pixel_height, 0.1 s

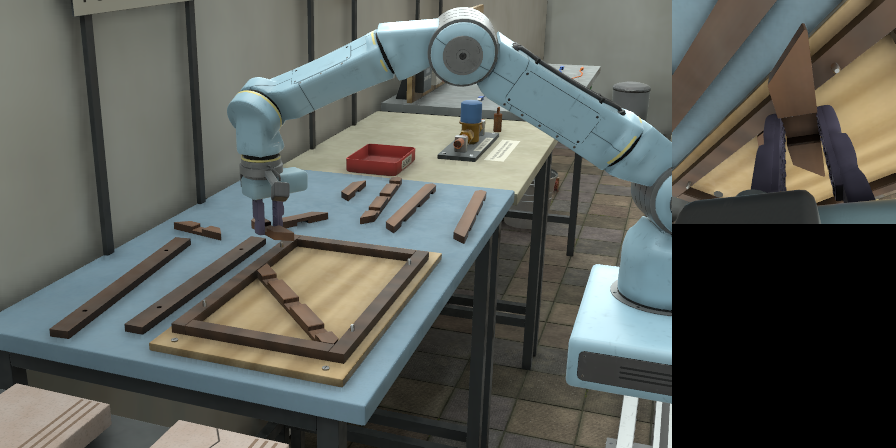R -123 454 1324, -1 100 0, 81 1 58, 23. Base. Camera 530, 0 32 95, 100 1 0

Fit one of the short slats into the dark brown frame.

R251239075499507501478 B500500500
